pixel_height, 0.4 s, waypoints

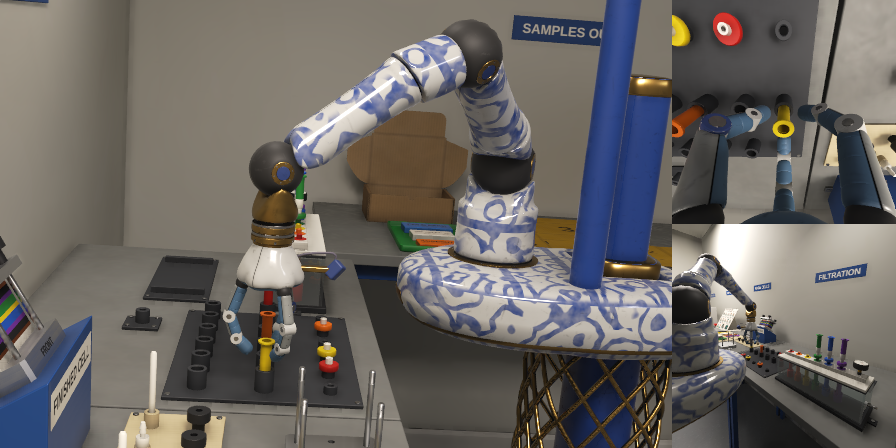R -65 444 1226, 0 100 1, -45 1 -89, 37, tips 0 -26 146, 23 13 146, -23 14 147. Base. Camera 512, 2 21 98, 100 -7 0

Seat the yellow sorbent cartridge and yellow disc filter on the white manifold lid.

R265352056500500500501t500500500i500500500m500500500 B500500500
